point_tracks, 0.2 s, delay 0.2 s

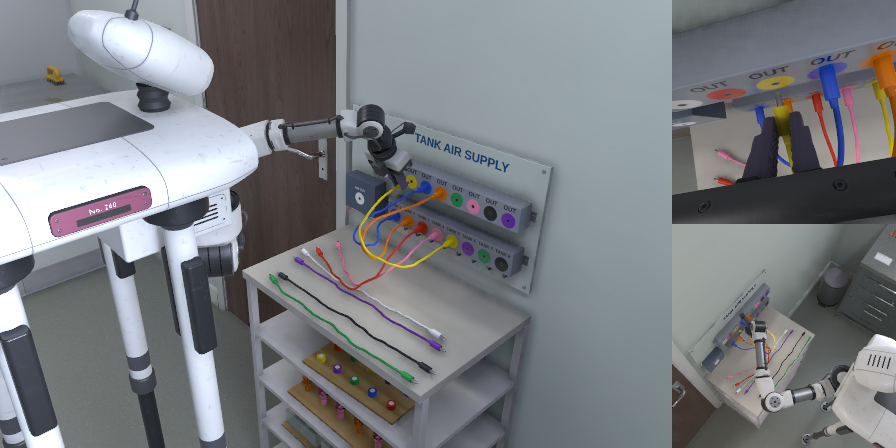R 167 -106 1584, 38 59 71, 67 35 -66, 13. Base. Camera 924, 0 -88 -47
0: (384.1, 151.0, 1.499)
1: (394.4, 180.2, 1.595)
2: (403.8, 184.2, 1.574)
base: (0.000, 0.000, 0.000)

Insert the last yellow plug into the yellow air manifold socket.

0: (388.3, 148.8, 1.510)
1: (400.0, 179.2, 1.601)
2: (405.6, 181.6, 1.587)
